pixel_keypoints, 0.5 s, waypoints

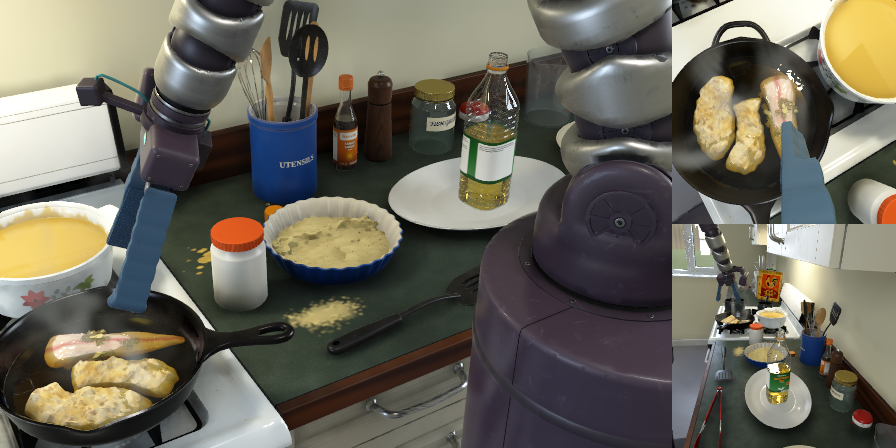R -252 20 1010, -43 74 51, -18 -63 76, 116. Camera 746, 1 -86 -51

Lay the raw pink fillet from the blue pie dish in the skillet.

R334388484300564487300453486
